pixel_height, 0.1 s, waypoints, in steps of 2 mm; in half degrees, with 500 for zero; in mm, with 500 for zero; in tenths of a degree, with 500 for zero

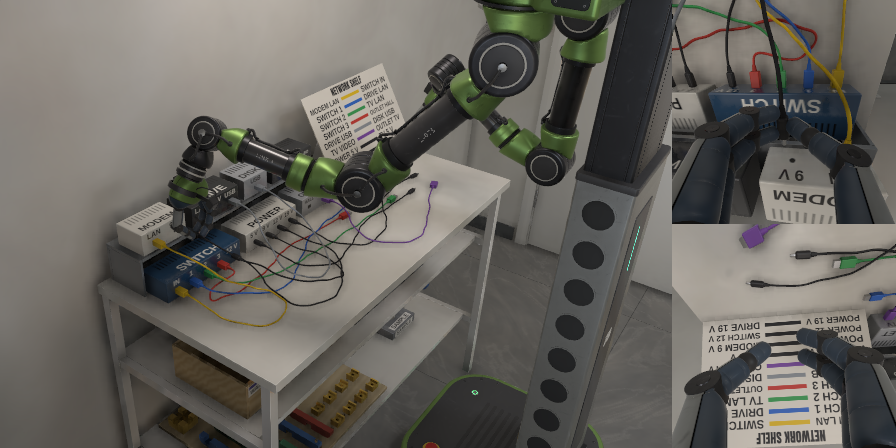R 262 793 1871, -36 90 26, -58 0 -82, 25, tips 0 -21 146, 12 20 146, -12 21 147. L -290 842 1355, 4 99 13, -68 12 -72, 5, tips 0 11 144, 12 -12 146, -12 -11 146. Base. Camera 1764, 2 51 86, 100 -3 0

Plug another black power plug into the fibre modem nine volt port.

R419126485499500499501t500500500i500501500m500500500 L188231456500500501495t500490496i500511495m500511496 B500500500
